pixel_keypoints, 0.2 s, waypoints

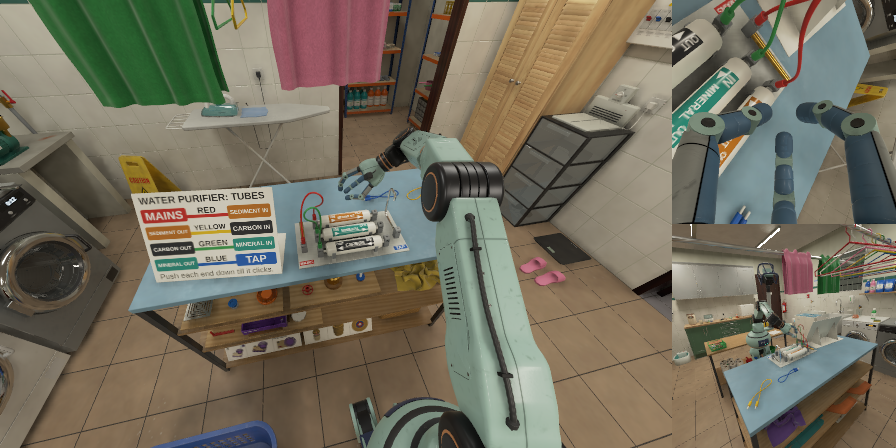R 35 -114 788, -74 51 44, -40 -86 33, 26, tips 0 -21 146, 19 11 146, -18 10 146. Base. Head -12 46. Camera 687, 0 -70 -72

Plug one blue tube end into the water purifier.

R536419501513460499506441503t500500500i500500500m499501500 B519474500
